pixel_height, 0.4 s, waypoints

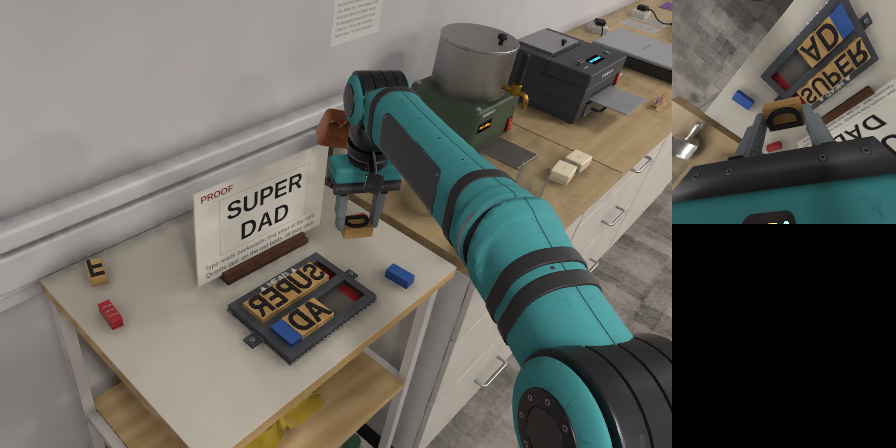R 100 592 777, 0 100 0, -96 0 -28, 50. Camera 759, 7 61 79, 99 -11 0

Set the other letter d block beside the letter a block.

R338269087500598500490
